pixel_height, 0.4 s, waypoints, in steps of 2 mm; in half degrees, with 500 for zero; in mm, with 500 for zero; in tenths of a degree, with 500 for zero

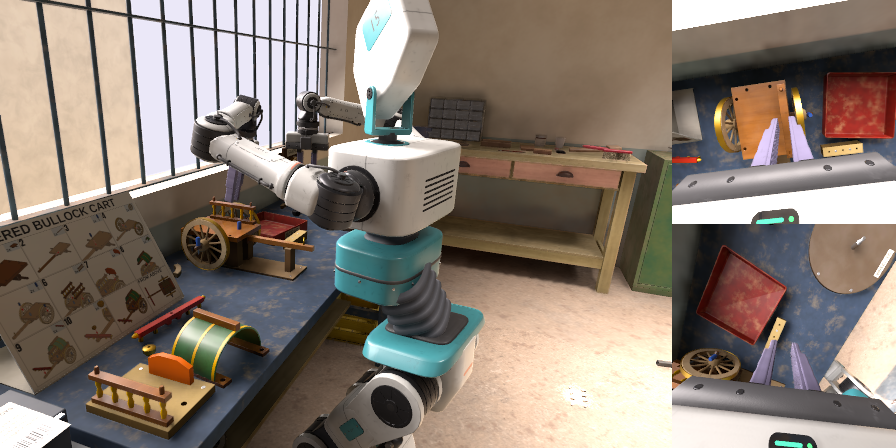R -80 346 1465, 0 100 0, 100 0 -8, 26. L -287 355 1331, -20 98 7, 34 0 94, 19. Base. Camera 1334, 1 31 95, 100 -4 0

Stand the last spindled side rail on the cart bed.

R305185494 L219209490500500500503 B500500500
